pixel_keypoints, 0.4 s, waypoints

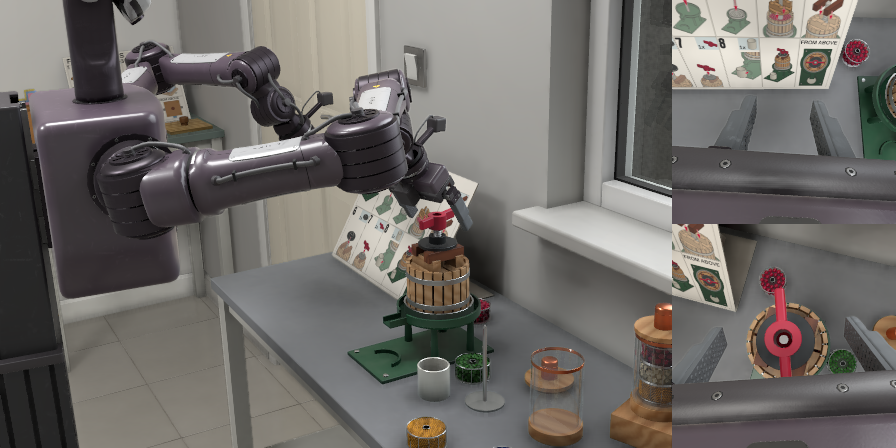R 178 -14 1613, 43 64 64, 72 19 -67, 110. L 10 -84 1819, 61 65 45, 36 28 -89, 50. Base. Camera 769, -5 -95 -32

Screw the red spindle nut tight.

R603414495606474494660498487 L466372500 B500500500
